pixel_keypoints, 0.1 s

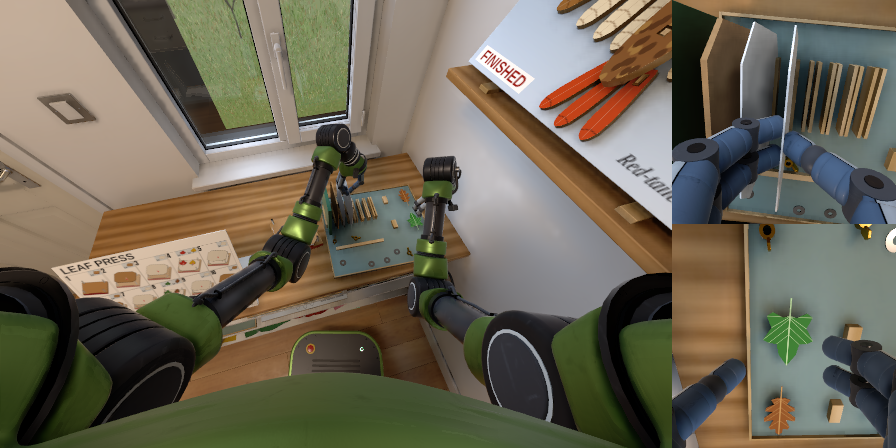R 336 -55 825, -7 50 86, -94 27 -23, 54, tips 0 -36 145, 12 35 147, -12 35 146. L 46 -125 812, -7 53 85, 98 -13 17, 0, tips 0 6 145, 12 -7 146, -12 -7 146. Base. Head 1 59. Camera 1597, 0 -52 -86

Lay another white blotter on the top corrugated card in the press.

R605445500599472501580481498t500500500i500500500m500500500 L516398456515437462510438464t500490496i500507497m500508496 B500500500
